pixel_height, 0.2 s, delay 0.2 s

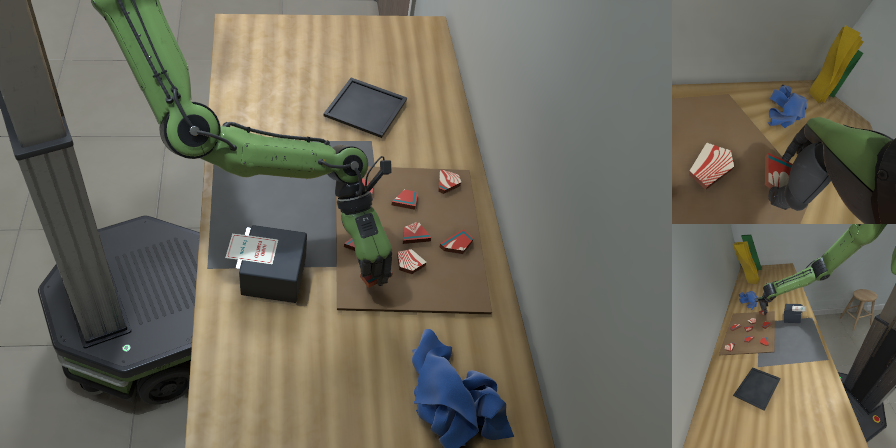R 140 1176 868, 7 100 -3, 38 -6 -92, 24, tips 15 19 124, 15 73 125, 6 44 69, -10 41 61. Base. Camera 1231, 4 77 64, 100 -6 0

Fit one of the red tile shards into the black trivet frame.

R374268054500500500485t500505500i501496500m500500501r500500500 B500500573
